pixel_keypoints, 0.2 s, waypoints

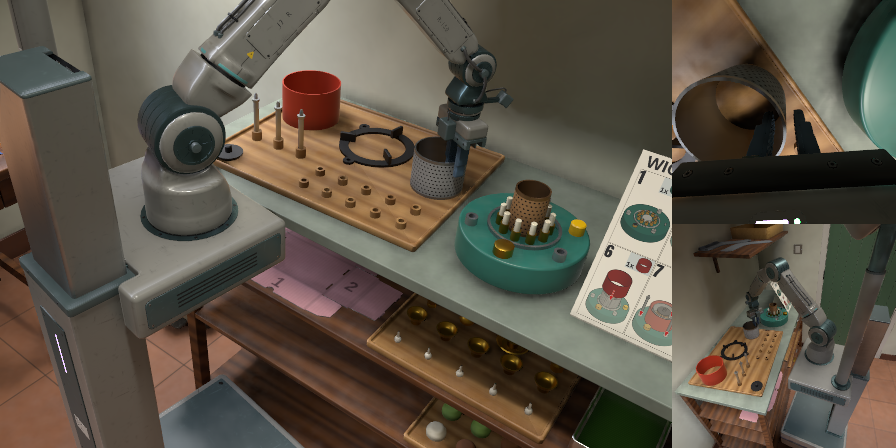R 243 -117 1368, -4 81 59, 40 55 -73, 22. Base. Camera 786, 4 -81 -59

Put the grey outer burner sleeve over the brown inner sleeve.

R626334499614410494619416505 B500500500
